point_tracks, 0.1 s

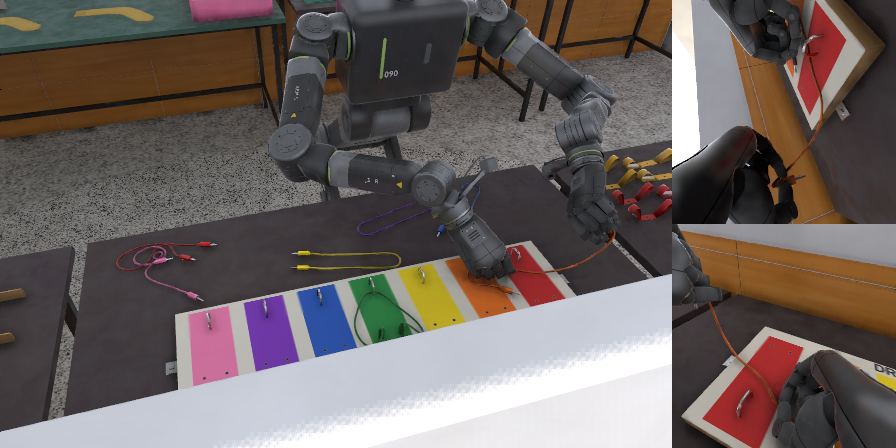R 321 85 1009, 48 54 69, 35 60 -72, 0, tips 17 39 106, 20 51 108, 7 44 67, -10 42 60, -22 40 54. L 503 29 944, 56 80 -19, 77 -43 48, 1, tips 17 -34 107, 19 -55 108, 7 -45 63, -10 -43 55, -22 -42 50. Base. Camera 748, -1 -76 -65
0: (482.3, 234.1, 0.927)
1: (496.9, 263.3, 1.017)
2: (502.8, 270.1, 1.002)
3: (0.017, 0.039, 0.106)
4: (0.020, 0.051, 0.108)
5: (0.007, 0.044, 0.067)
6: (-0.010, 0.042, 0.060)
7: (-0.022, 0.040, 0.054)
10: (567.9, 186.6, 0.967)
11: (613.5, 236.1, 0.949)
12: (607.7, 241.2, 0.939)
13: (0.017, -0.034, 0.107)
14: (0.019, -0.055, 0.108)
15: (0.007, -0.045, 0.063)
16: (-0.010, -0.043, 0.055)
17: (-0.022, -0.042, 0.050)
base: (0.000, 0.000, 0.000)

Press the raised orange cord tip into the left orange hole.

0: (482.5, 234.1, 0.927)
1: (497.0, 263.3, 1.016)
2: (502.9, 270.1, 1.002)
3: (0.018, 0.041, 0.105)
4: (0.020, 0.049, 0.107)
6: (-0.010, 0.041, 0.061)
10: (567.9, 186.5, 0.967)
11: (613.4, 236.0, 0.949)
12: (607.7, 241.0, 0.939)
13: (0.017, -0.040, 0.104)
14: (0.020, -0.049, 0.104)
16: (-0.010, -0.044, 0.055)
